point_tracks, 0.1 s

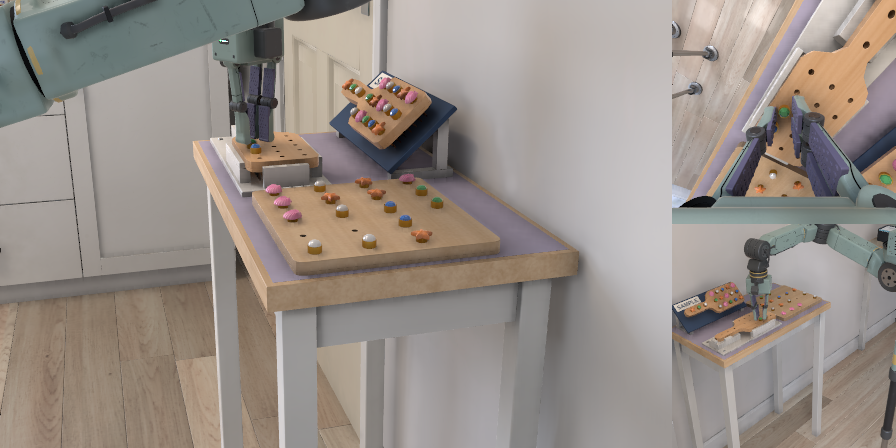R -114 -129 1138, 0 94 34, 66 -26 71, 18. Camera 317, 0 -94 -34
0: (247.3, 37.0, 1.097)
1: (240.2, 130.0, 1.125)
2: (260.5, 125.0, 1.152)

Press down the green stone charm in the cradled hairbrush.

0: (250.2, 30.3, 1.099)
1: (243.0, 123.3, 1.126)
2: (263.2, 118.6, 1.153)
